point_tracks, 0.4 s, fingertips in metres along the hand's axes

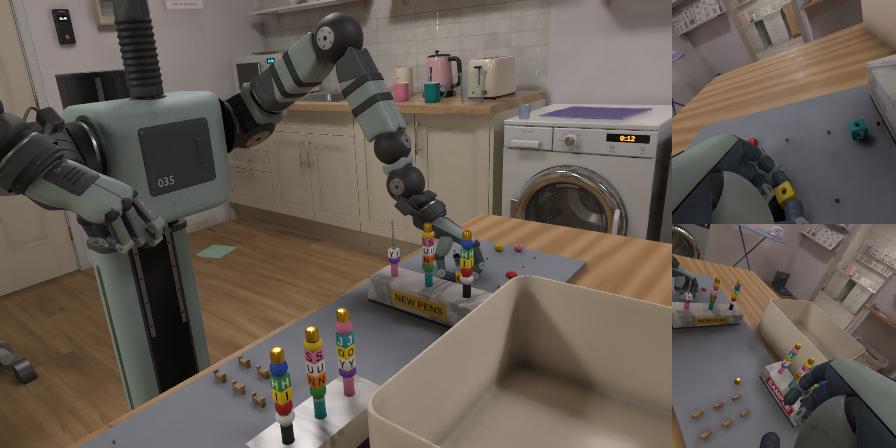R -222 26 569, 19 77 61, 95 2 -31, 18, tips 14 18 91, 14 61 91, 6 37 62, -8 34 55. L 217 100 903, -2 100 -9, -98 0 21, 5, tips 14 -26 91, 15 -50 92, 6 -37 63, -9 -34 55. Base. Camera 410, -8 -94 -32
0: (79.3, 153.2, 0.496)
1: (118.4, 246.0, 0.575)
2: (146.8, 247.1, 0.563)
3 thumb: (0.014, 0.018, 0.091)
4 index: (0.014, 0.061, 0.091)
5 middle: (0.006, 0.037, 0.062)
6 ring: (-0.008, 0.034, 0.055)
10: (459.2, 212.0, 0.913)
11: (452.0, 280.4, 0.905)
12: (466.8, 280.7, 0.900)
13 thumb: (0.014, -0.026, 0.091)
14 index: (0.015, -0.050, 0.092)
15 middle: (0.006, -0.037, 0.063)
16 ring: (-0.009, -0.034, 0.055)
base: (0.000, 0.000, 0.000)

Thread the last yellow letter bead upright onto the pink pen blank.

0: (79.4, 153.1, 0.496)
1: (118.4, 246.0, 0.575)
2: (146.8, 247.1, 0.563)
3 thumb: (0.014, 0.019, 0.091)
10: (459.2, 212.0, 0.913)
11: (453.5, 280.4, 0.905)
12: (465.3, 280.6, 0.901)
13 thumb: (0.015, -0.031, 0.088)
14 index: (0.016, -0.044, 0.089)
15 middle: (0.006, -0.037, 0.060)
16 ring: (-0.009, -0.034, 0.052)
